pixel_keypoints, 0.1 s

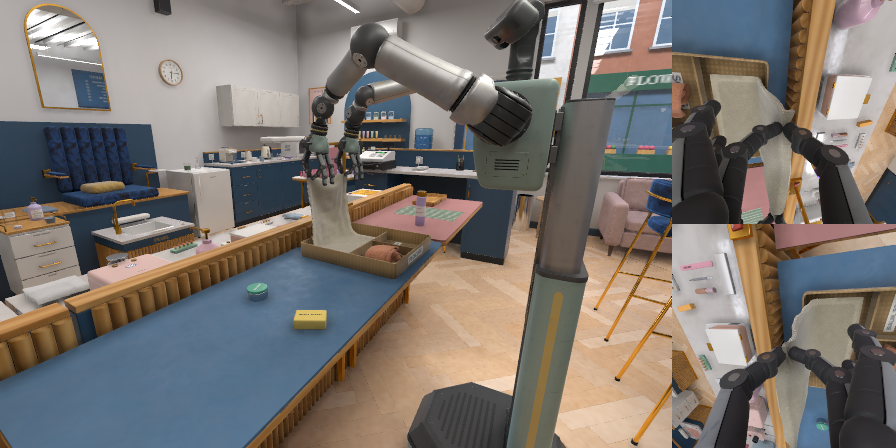R 31 -220 1369, -20 90 38, 82 36 -44, 1, tips 0 -6 145, 23 78 145, 0 13 146, -23 78 145. L -89 -179 1181, -19 91 37, -82 -36 45, 0, tips 0 8 146, 23 -77 145, 0 -9 148, -23 -77 145. Base. Camera 437, 0 -96 -27

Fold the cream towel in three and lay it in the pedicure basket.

R514380497507423495509424499t500515492i500500500m500479490r500500500 L482379497475427497479429497t500483491i500500500m500526486r500499500 B500500500
